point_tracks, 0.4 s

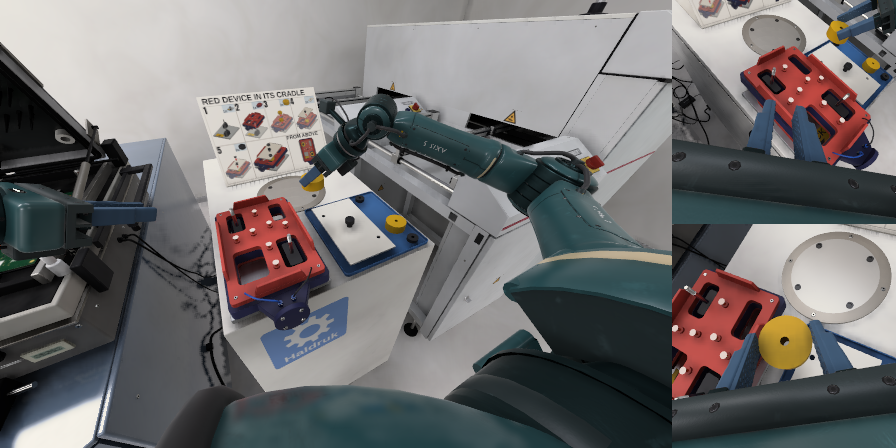R -57 -118 542, -62 34 70, 45 -58 68, 55. L -288 -18 328, 34 -8 94, 92 25 -31, 20. Base. Head -27 40. Camera 426, 0 -76 -65
0: (343.8, 145.4, 0.458)
1: (303.0, 181.2, 0.517)
2: (319.3, 168.0, 0.568)
10: (-7.3, 213.9, 0.215)
11: (147.0, 214.1, 0.321)
12: (129.4, 207.8, 0.334)
base: (0.000, 0.000, 0.000)
head: (-0.467, 0.704)

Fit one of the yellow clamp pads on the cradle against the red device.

0: (297.4, 143.9, 0.431)
1: (259.2, 184.4, 0.481)
2: (274.1, 170.9, 0.529)
10: (-7.4, 214.1, 0.215)
11: (147.0, 214.2, 0.321)
12: (129.4, 207.8, 0.334)
